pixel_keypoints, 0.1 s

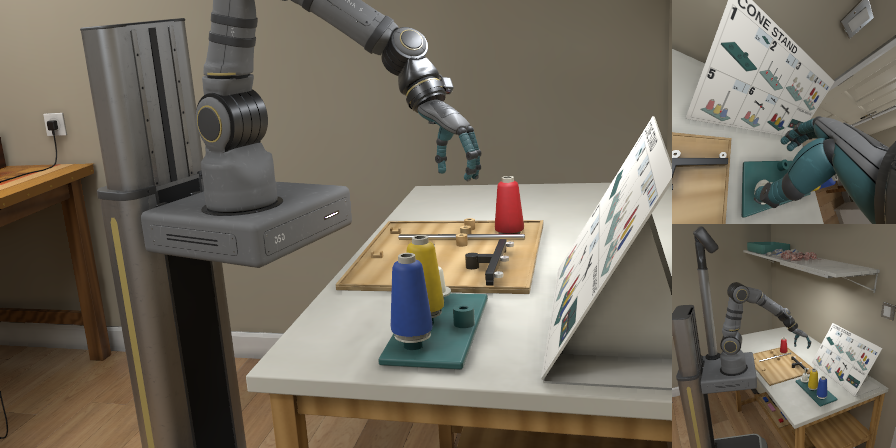R 195 -87 1312, 9 96 25, 52 18 -84, 63, tips 13 2 105, 17 77 105, 3 77 105. Base. Camera 1246, -9 -96 -26

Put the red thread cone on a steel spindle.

R628297545613401540651406548t500501500i500500500m500500500 B500500500
